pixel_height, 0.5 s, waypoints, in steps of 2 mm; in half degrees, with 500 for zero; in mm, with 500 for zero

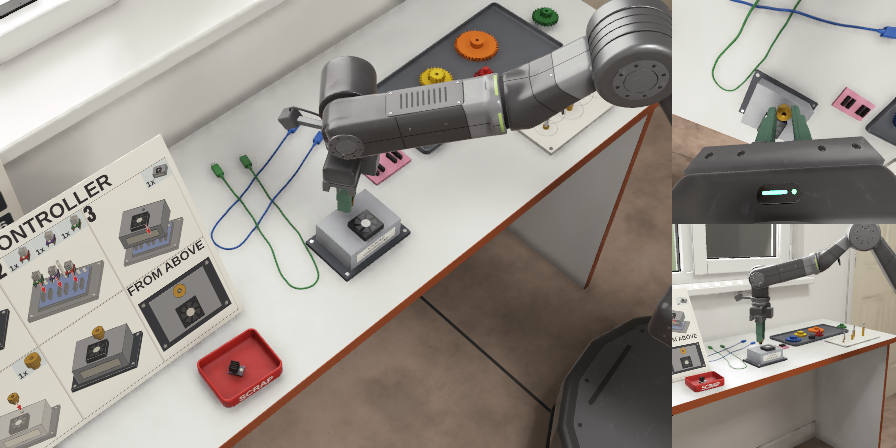R 14 1158 921, 0 100 0, 24 0 97, 21. Camera 1980, 0 80 60, 100 0 0

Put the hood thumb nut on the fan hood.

R346199407500500500479
